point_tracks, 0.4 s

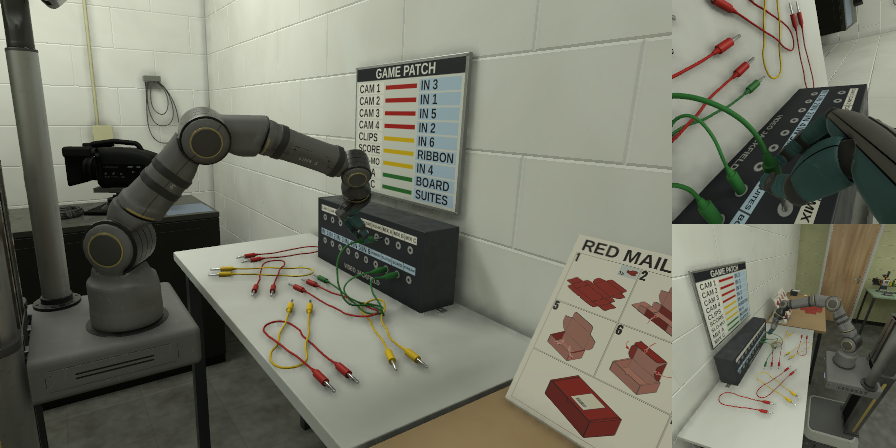R 67 35 1112, 48 81 34, -50 -7 86, 4, tips 14 28 104, 13 50 106, 6 38 53. Base. Camera 459, 1 -97 -24
0: (339.3, 196.7, 1.072)
1: (365.3, 238.0, 1.102)
2: (359.9, 237.1, 1.122)
3: (0.014, 0.028, 0.104)
4: (0.013, 0.050, 0.106)
5: (0.006, 0.038, 0.053)
base: (0.000, 0.000, 0.000)

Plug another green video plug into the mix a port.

0: (341.5, 202.1, 1.082)
1: (366.7, 242.7, 1.115)
2: (361.9, 241.8, 1.133)
3: (0.015, 0.038, 0.101)
4: (0.015, 0.041, 0.103)
